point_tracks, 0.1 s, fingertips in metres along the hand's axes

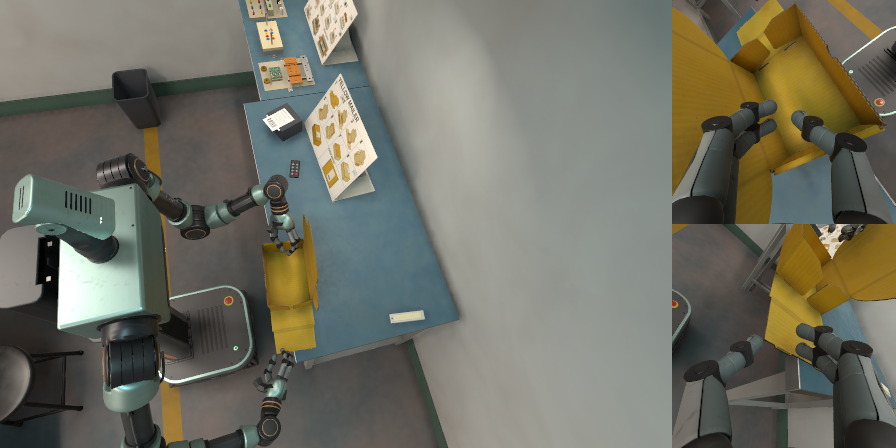R -188 447 1262, 6 -69 72, 73 -46 -50, 35, tips 0 -32 145, 12 21 147, -12 20 146. L -175 90 1314, 8 89 45, -89 -14 43, 15, tips 0 17 146, 12 -15 147, -12 -15 147. Base. Camera 2167, 8 -41 -91
0: (273.1, 390.6, 1.175)
1: (274.3, 357.0, 1.276)
2: (284.9, 352.4, 1.248)
3 thumb: (0.000, -0.032, 0.145)
4 index: (0.012, 0.021, 0.147)
5 middle: (-0.012, 0.020, 0.146)
10: (280.6, 218.0, 1.259)
11: (281.5, 247.5, 1.321)
12: (289.7, 249.2, 1.306)
13 thumb: (0.000, 0.017, 0.146)
14 index: (0.012, -0.015, 0.147)
15 middle: (-0.012, -0.015, 0.147)
base: (0.000, 0.000, 0.000)

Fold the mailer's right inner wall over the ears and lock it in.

0: (272.8, 393.4, 1.179)
1: (277.4, 358.4, 1.272)
2: (281.6, 356.0, 1.257)
3 thumb: (0.000, -0.014, 0.140)
4 index: (0.012, 0.005, 0.142)
5 middle: (-0.012, 0.004, 0.141)
10: (280.9, 218.7, 1.262)
11: (281.0, 249.2, 1.318)
12: (290.0, 250.0, 1.307)
13 thumb: (0.000, 0.016, 0.146)
14 index: (0.012, -0.016, 0.146)
